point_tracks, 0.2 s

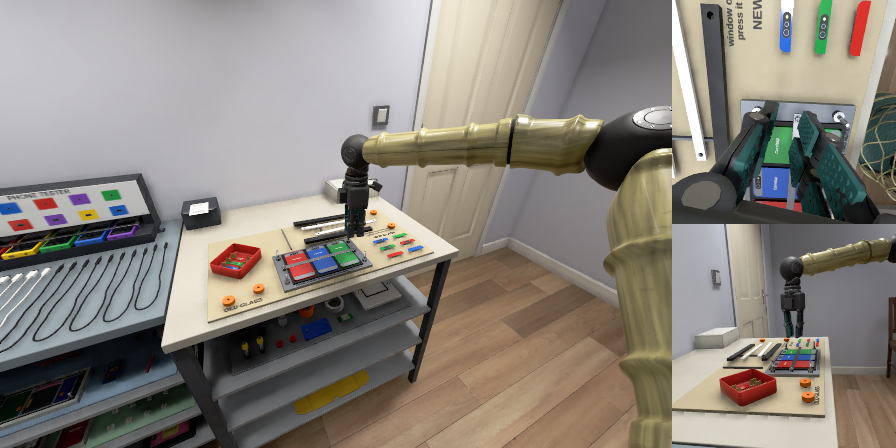R 55 14 752, 0 87 50, 18 49 -85, 24. Camera 474, 0 -87 -50
0: (354.8, 191.0, 0.692)
1: (351.5, 224.2, 0.770)
2: (354.9, 231.4, 0.733)

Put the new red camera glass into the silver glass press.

0: (375.2, 189.0, 0.703)
1: (369.4, 222.0, 0.780)
2: (374.8, 228.9, 0.744)
